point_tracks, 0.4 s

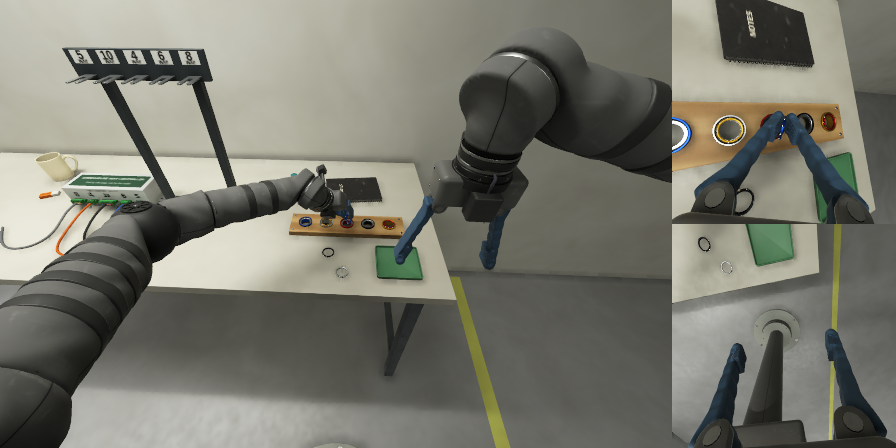R 174 52 427, 0 73 69, 100 5 -5, 124. L 38 -34 859, 44 20 87, 90 -6 -44, 3. Camera 1431, 0 -73 -69
0: (468.2, 195.8, 0.345)
1: (397.4, 252.4, 0.431)
2: (488.0, 257.3, 0.424)
10: (329.7, 202.5, 0.754)
11: (350.0, 212.1, 0.854)
12: (343.5, 212.7, 0.864)

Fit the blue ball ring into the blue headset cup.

0: (468.0, 195.7, 0.345)
1: (397.3, 252.4, 0.431)
2: (487.8, 257.3, 0.424)
10: (297.6, 201.9, 0.740)
11: (321.2, 208.2, 0.843)
12: (315.8, 210.0, 0.851)
